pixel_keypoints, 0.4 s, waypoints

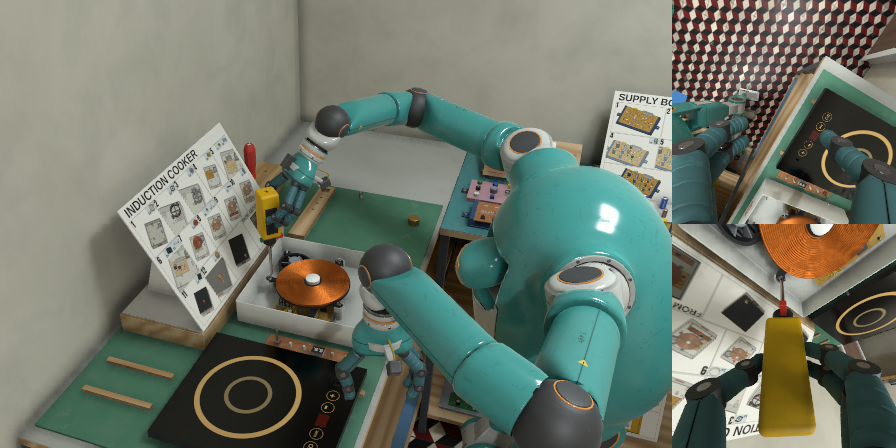R -141 -22 1391, -57 80 16, 47 49 -73, 35, tips 0 -26 145, 12 27 146, -12 26 146. L 69 257 1020, 1 83 55, -99 7 -9, 78, tips 0 48 146, 12 -47 147, -12 -47 147. Base. Camera 976, 1 -83 -55

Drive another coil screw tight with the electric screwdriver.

R490406476455474465467486474t500537481i500469487m500467486 L545658500511748500575739500t500500500i500500500m500499500 B500500500
